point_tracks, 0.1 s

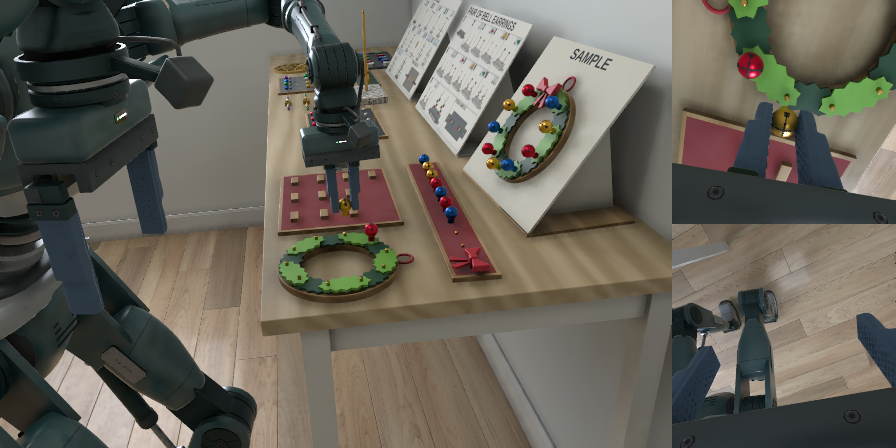R -164 22 459, 7 90 43, -11 44 -89, 110. L 13 -33 930, 8 89 44, -99 14 -9, 20. Base. Camera 1253, -7 -90 -43
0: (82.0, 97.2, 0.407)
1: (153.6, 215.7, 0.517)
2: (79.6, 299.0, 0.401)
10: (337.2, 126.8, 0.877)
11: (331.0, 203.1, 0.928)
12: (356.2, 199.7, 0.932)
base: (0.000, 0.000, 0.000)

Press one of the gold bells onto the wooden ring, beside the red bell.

0: (81.9, 97.3, 0.407)
1: (153.4, 215.9, 0.517)
2: (79.4, 299.1, 0.401)
10: (336.0, 135.3, 0.883)
11: (332.8, 210.4, 0.934)
12: (352.1, 207.6, 0.937)
